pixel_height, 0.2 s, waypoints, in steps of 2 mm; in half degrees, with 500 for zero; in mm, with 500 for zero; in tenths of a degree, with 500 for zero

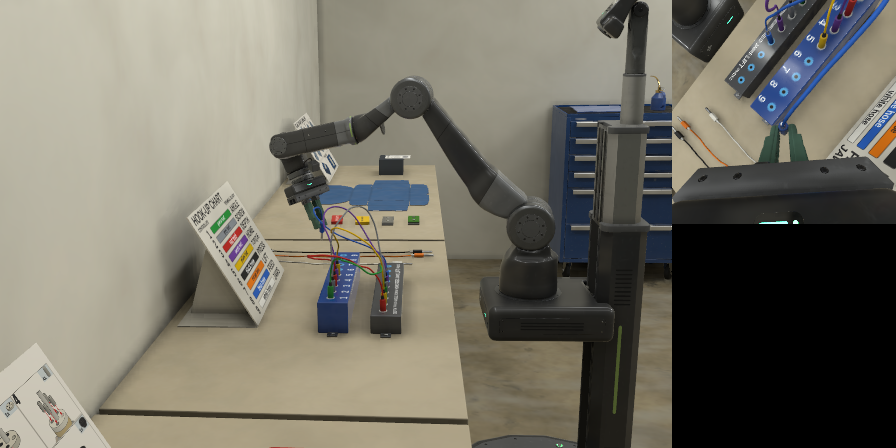R -56 526 2053, 35 91 -24, -77 13 -63, 12. Base. Camera 1487, -1 25 97, 100 2 0

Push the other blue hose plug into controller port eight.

R326231472474477490488 B500500500
